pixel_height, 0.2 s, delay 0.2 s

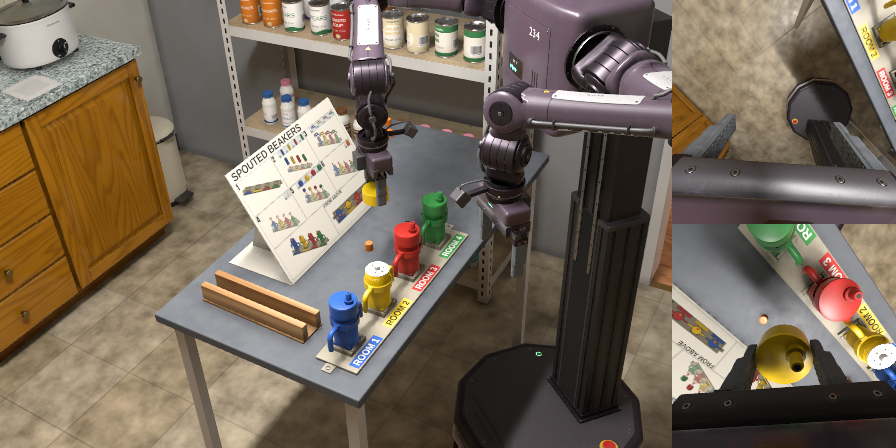R 12 990 1510, 0 100 1, 32 1 -95, 59. L 226 886 1135, 0 100 0, -30 0 95, 110. Base. Camera 1183, -5 58 82, 100 8 0

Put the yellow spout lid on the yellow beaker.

R374218202499490500492 L500249298500500500500 B500500500
